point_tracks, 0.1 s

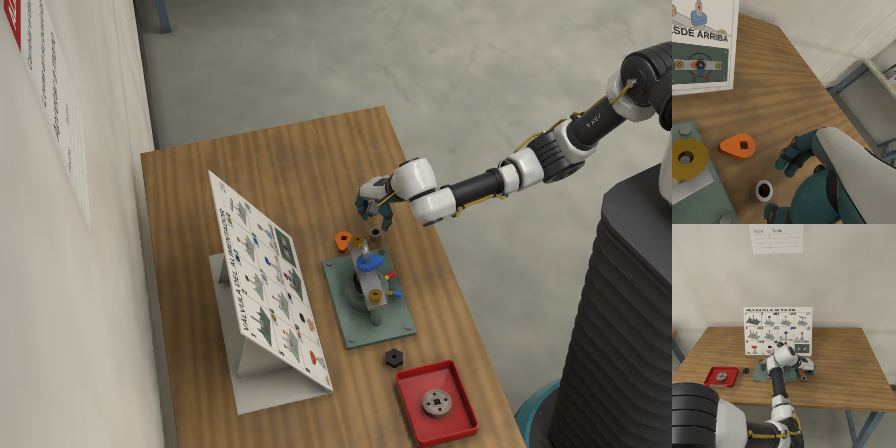R 89 -10 2015, 6 66 75, -68 -52 52, 37, tips 15 21 124, 24 73 125, 6 73 126, -10 40 66, -21 39 60. Base. Camera 1562, -5 -67 -74
0: (373.6, 181.0, 1.926)
1: (384.2, 225.4, 2.000)
2: (366.2, 212.0, 2.030)
3: (0.015, 0.021, 0.124)
4: (0.024, 0.073, 0.125)
5: (0.006, 0.073, 0.126)
6: (-0.010, 0.040, 0.066)
7: (-0.021, 0.039, 0.060)
base: (0.000, 0.000, 0.000)

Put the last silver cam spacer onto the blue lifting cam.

0: (373.4, 185.3, 1.935)
1: (383.4, 229.3, 2.010)
2: (365.3, 215.9, 2.039)
3: (0.015, 0.020, 0.124)
6: (-0.010, 0.040, 0.067)
